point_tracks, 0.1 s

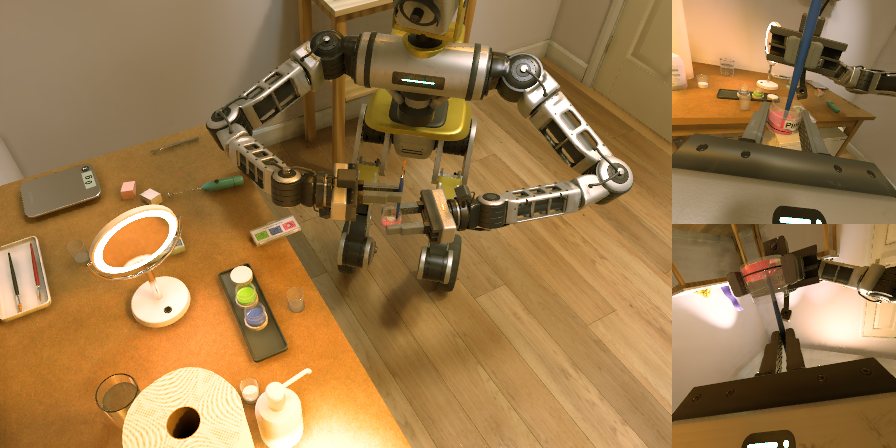R 114 -57 1079, 100 5 -1, 5 -75 66, 7. L 108 -8 1133, -99 9 -8, -12 -74 66, 40. Base. Camera 1706, 0 -67 -75
0: (331.8, 189.7, 1.081)
1: (394.4, 198.1, 1.070)
2: (394.1, 188.1, 1.088)
10: (446.9, 214.0, 1.143)
11: (386.0, 208.6, 1.153)
12: (391.5, 230.3, 1.113)
base: (0.000, 0.000, 0.000)

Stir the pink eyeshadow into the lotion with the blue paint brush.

0: (327.3, 186.0, 1.087)
1: (389.4, 193.1, 1.079)
2: (389.2, 185.7, 1.093)
10: (446.8, 213.9, 1.143)
11: (386.4, 210.3, 1.149)
12: (391.0, 228.4, 1.116)
